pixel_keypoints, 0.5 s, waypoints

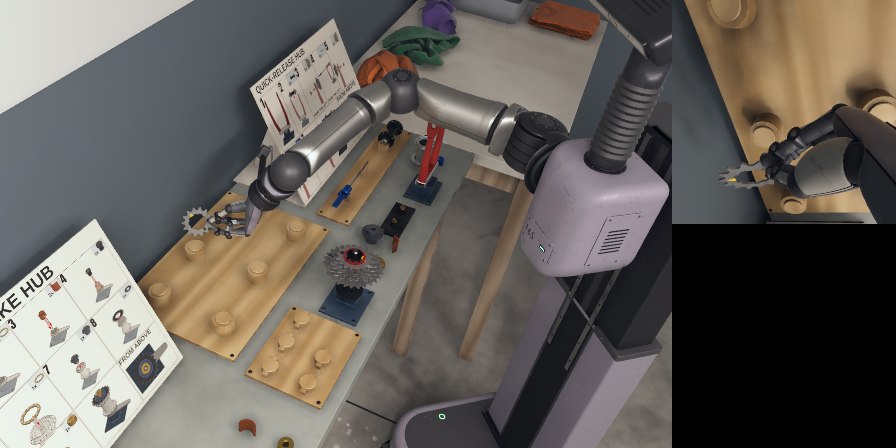R -242 -6 1324, -98 15 10, 17 75 64, 0, tips 10 36 103, 20 40 105, 5 49 104, -8 36 47. Base. Camera 1816, 10 -75 -66

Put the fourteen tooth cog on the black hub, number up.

R452503455397491485399503483t511527484i495484491m499490495r500499501 B500500500
